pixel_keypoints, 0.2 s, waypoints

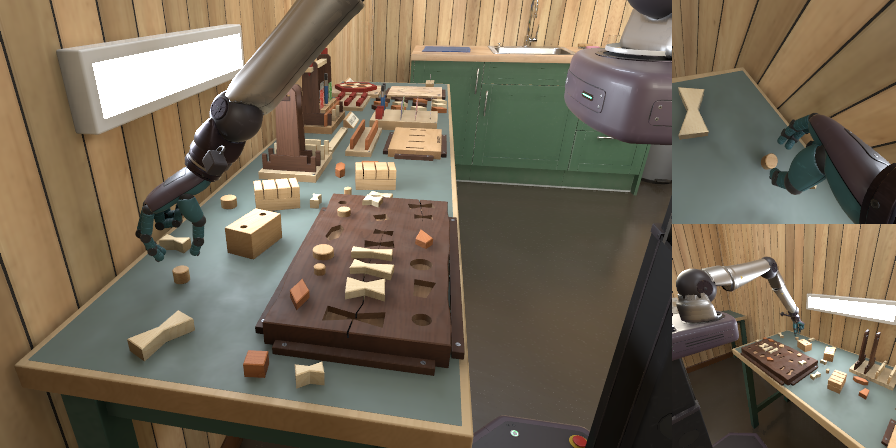R -255 40 771, 1 90 43, -99 7 -13, 38, tips 15 20 124, 24 73 125, 6 73 125, -10 40 66, -22 39 59. Base. Camera 429, -1 -90 -43

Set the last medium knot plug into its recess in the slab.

R333444511361545510327549511t500501500i500500500m500500500r500499500l500500500 B500500500
